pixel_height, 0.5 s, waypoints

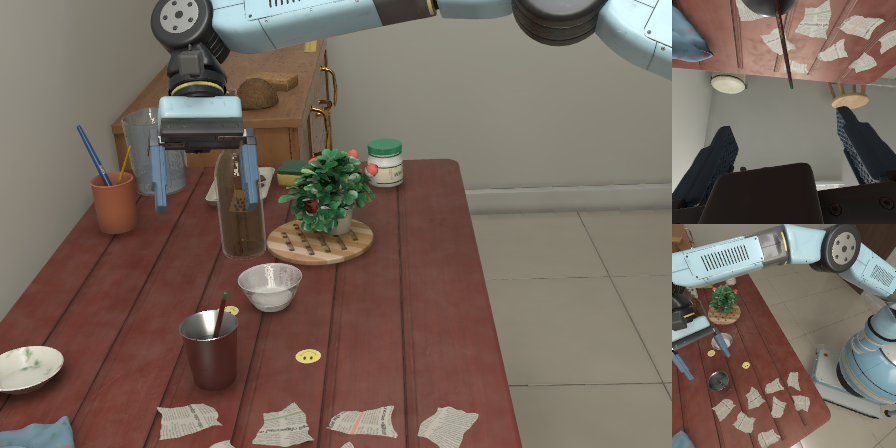R -171 384 960, 8 74 -67, 96 12 26, 93. Camera 634, -2 40 91, 100 5 0

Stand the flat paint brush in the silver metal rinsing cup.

R205189262500500500500
